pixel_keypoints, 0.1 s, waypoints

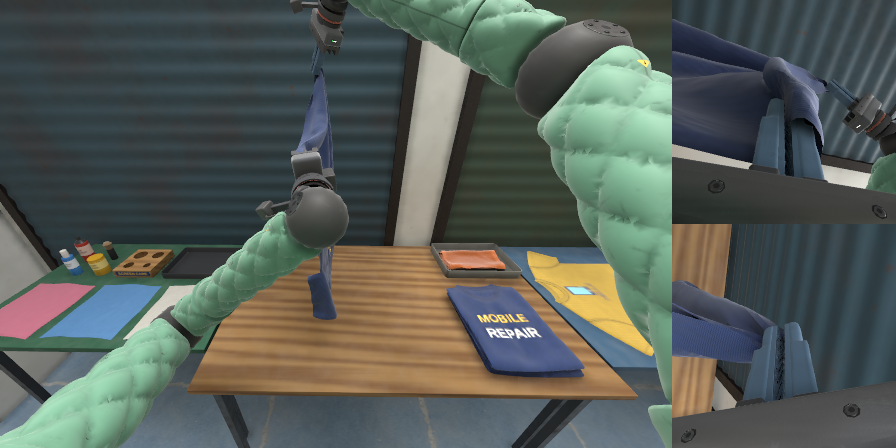R -60 -458 702, -34 44 83, -36 -88 32, 4. L -64 -128 506, -18 -58 80, -9 -80 -60, 2. Base. Head 0 29. Camera 1532, 0 -87 -49

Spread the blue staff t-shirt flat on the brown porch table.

R491211541475277531475272527 L458405426459378465462389454 B499500500 E497503
